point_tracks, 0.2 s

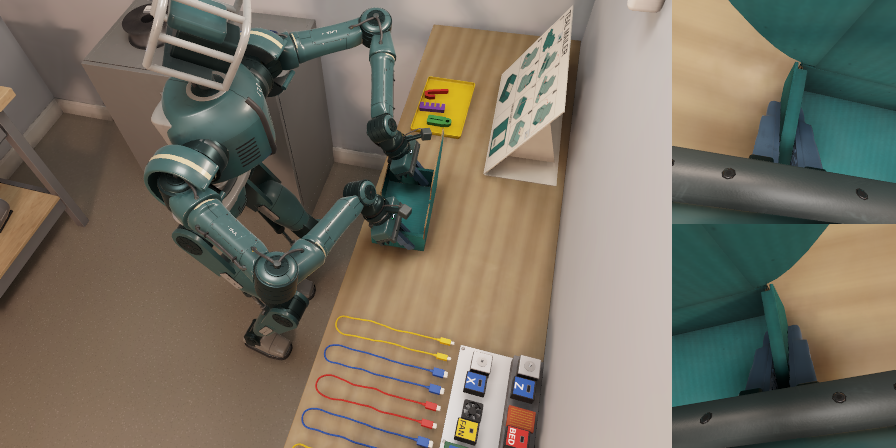R 186 46 1388, 63 55 54, -25 81 -53, 10. L 240 -122 1503, 60 57 56, -25 80 -54, 9. Base. Camera 1198, -9 -58 -81
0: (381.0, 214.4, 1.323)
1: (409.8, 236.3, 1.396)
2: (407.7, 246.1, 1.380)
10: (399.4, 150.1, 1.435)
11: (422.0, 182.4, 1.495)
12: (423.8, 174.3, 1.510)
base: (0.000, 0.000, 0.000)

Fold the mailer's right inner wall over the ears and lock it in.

0: (381.1, 220.3, 1.339)
1: (409.9, 241.5, 1.411)
2: (408.0, 250.6, 1.397)
10: (400.1, 150.5, 1.437)
11: (423.2, 181.2, 1.499)
12: (424.5, 175.7, 1.510)
